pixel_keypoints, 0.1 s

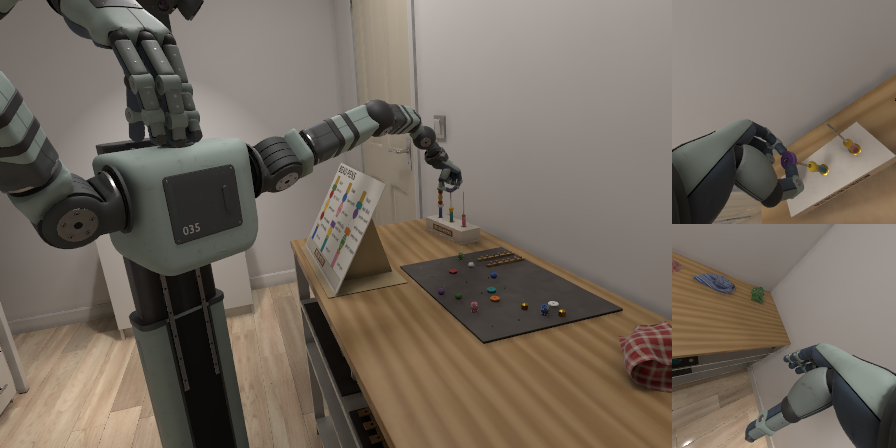R -146 -78 365, 9 95 28, 70 14 -70, 81, tips 13 -10 103, 18 89 104, 3 90 105, -11 90 102. L 366 -103 1406, 6 97 23, -86 16 -48, 8, tips 14 -24 91, 15 -52 92, 6 -37 55, -8 -35 49. Base. Camera 482, -9 -95 -28

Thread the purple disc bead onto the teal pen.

R291129501301360501352358501 L613402504610458506615458503t500496498i501504498m500500500r500500500 B500500500
